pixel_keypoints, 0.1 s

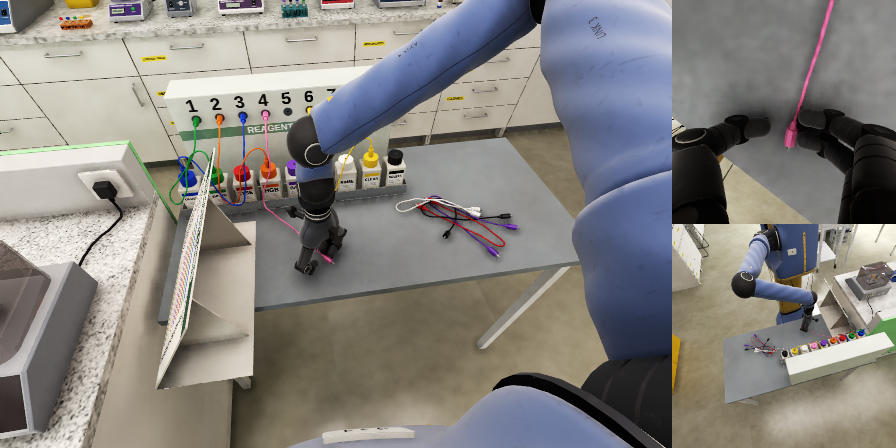R -40 91 834, 0 64 77, 58 -63 52, 30, tips 0 -27 159, 15 25 160, -15 26 160. Base. Camera 1507, 0 -64 -77

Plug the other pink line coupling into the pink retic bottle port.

R480510497475565495489542500t500500500i500501500m500500500 B500500500
